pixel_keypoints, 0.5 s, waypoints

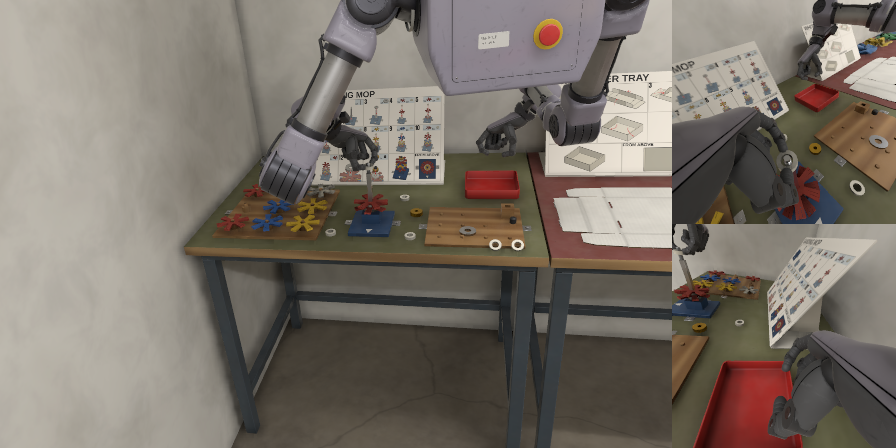R 468 -196 1590, -11 98 14, -79 -17 58, 21, tips 15 22 108, 23 71 109, 5 43 74, -11 40 66, -27 37 59. L 84 -146 1417, 41 89 19, -54 41 -74, 12, tips 16 -27 108, 22 -62 110, 5 -45 63, -12 -43 56, -28 -40 51. Base. Camera 1494, -10 -88 -47

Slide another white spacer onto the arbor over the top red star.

R663338501665400498649398502t499499500i500500500m500500500r500500499l500500500 L514381518531446521534442514t501494498i500506497m500501500r500501501l500500500 B500500500
